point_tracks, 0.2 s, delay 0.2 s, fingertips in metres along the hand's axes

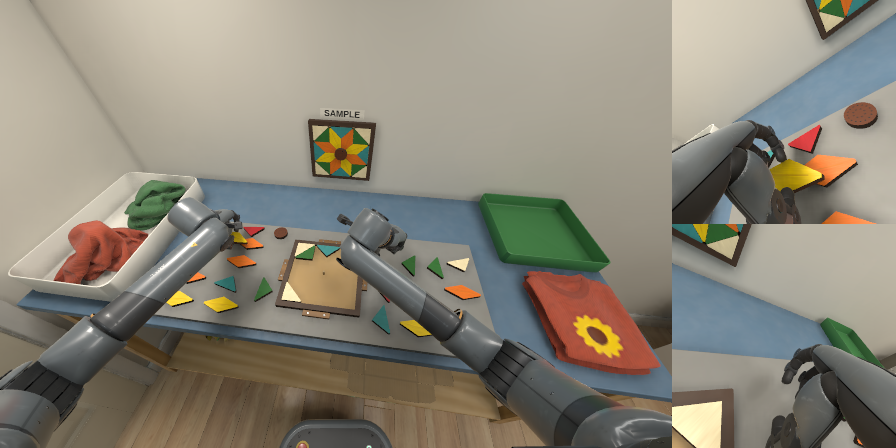R 139 80 720, 0 69 73, 73 -50 47, 25, tips 17 17 108, 26 75 109, 6 43 74, -13 41 67. L -315 41 754, -1 69 73, 13 72 -68, 19, tips 17 -22 108, 26 -71 109, 6 -44 65, -13 -41 58. Base. Camera 632, 0 -68 -73
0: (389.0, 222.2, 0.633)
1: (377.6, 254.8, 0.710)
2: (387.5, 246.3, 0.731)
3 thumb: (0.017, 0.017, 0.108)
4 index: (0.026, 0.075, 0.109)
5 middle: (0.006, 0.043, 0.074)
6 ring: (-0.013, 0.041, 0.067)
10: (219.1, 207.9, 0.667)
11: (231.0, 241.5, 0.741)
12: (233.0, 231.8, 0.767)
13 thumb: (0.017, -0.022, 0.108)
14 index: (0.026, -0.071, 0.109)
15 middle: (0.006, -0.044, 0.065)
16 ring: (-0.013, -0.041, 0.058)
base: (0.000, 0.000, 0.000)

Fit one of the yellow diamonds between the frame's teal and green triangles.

0: (430.2, 226.2, 0.625)
1: (416.8, 260.3, 0.698)
2: (420.2, 248.7, 0.726)
4 index: (0.027, 0.074, 0.109)
5 middle: (0.006, 0.043, 0.075)
10: (260.1, 214.3, 0.651)
11: (267.0, 245.9, 0.731)
12: (270.4, 239.8, 0.747)
13 thumb: (0.018, -0.028, 0.106)
14 index: (0.026, -0.065, 0.107)
15 middle: (0.006, -0.045, 0.063)
16 ring: (-0.013, -0.043, 0.056)
